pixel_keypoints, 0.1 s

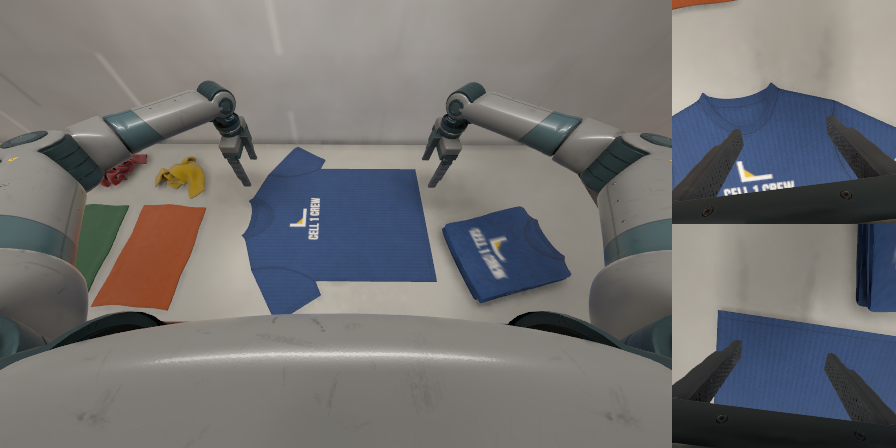R 325 -187 819, 0 46 89, -1 89 -46, 110. L -300 -191 820, 0 47 88, 1 -88 47, 110. Base. Head 0 62. Camera 1627, 0 -47 -88

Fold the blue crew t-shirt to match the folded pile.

R601382534586403524592439536 L405381535419401525414437538 B500500500
